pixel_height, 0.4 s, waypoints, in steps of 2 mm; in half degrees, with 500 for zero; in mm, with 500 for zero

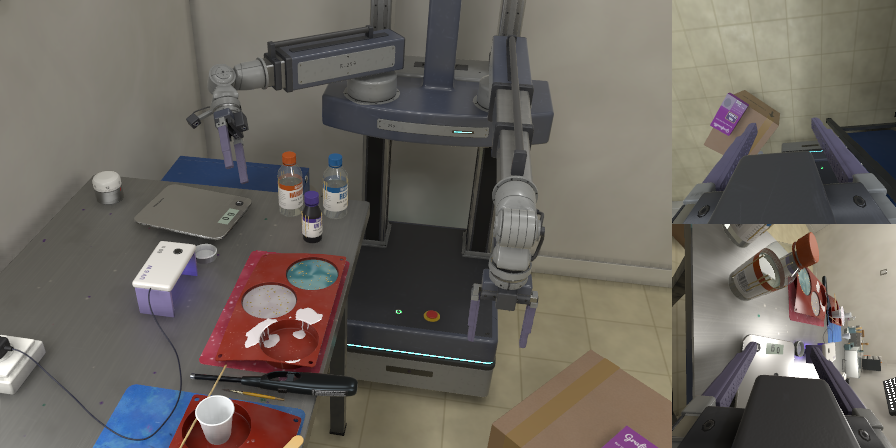R -220 760 1327, 20 55 -81, -23 -77 -59, 79. L 292 866 910, 0 100 0, -98 0 19, 80. Camera 1616, 0 56 83, 100 0 0

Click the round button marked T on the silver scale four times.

R235164435500500500501 L497330382
